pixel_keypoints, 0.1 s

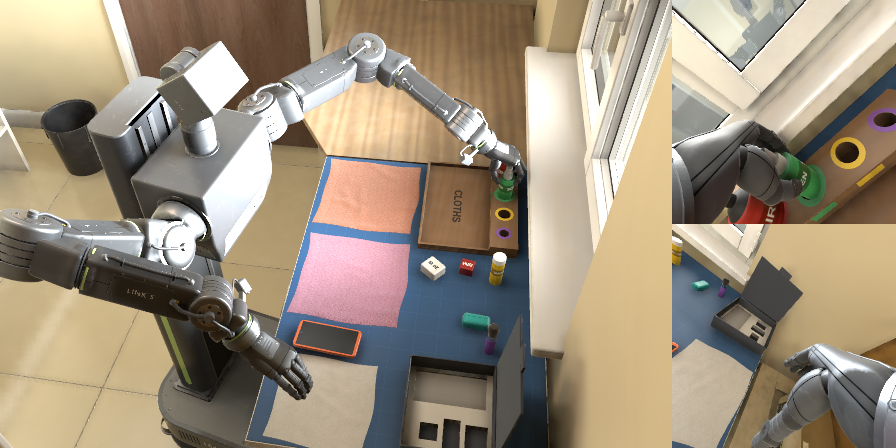R -94 260 1165, 4 69 73, 92 25 -29, 81, tips 13 -10 103, 18 89 104, 3 90 105, -11 90 102, -24 88 86. L 425 -108 1676, 20 68 71, -96 0 27, 29, tips 13 -18 104, 18 -60 105, 3 -60 105, -11 -54 102, -23 -55 92. Base. Camera 1247, -5 -69 -72

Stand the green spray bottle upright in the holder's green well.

R438664500420709500472736500 L667387508661441506675441508t501483496i500508498m500508497r500500500l500500500 B500500500
